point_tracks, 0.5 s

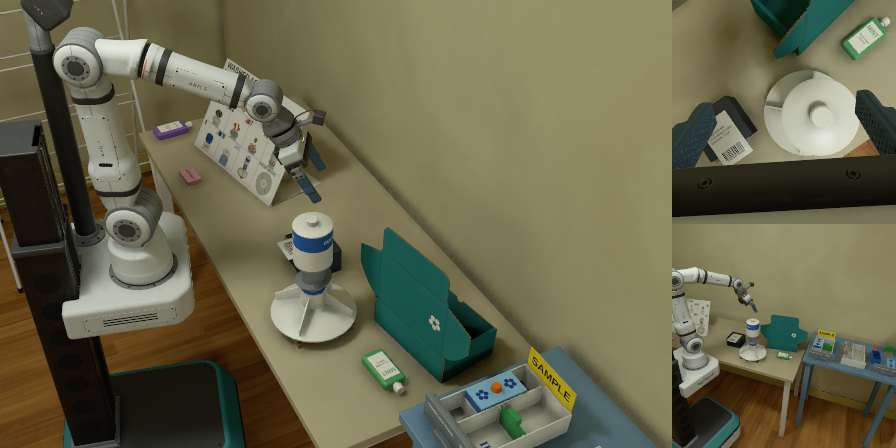R -41 -95 1743, 47 71 53, -7 63 -78, 110. Base. Camera 1409, 1 -78 -62
0: (288.9, 138.3, 1.680)
1: (319.0, 163.1, 1.793)
2: (313.8, 197.7, 1.692)
base: (0.000, 0.000, 0.000)

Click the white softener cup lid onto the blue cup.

0: (287.6, 105.9, 1.744)
1: (309.0, 128.2, 1.869)
2: (319.1, 159.1, 1.770)
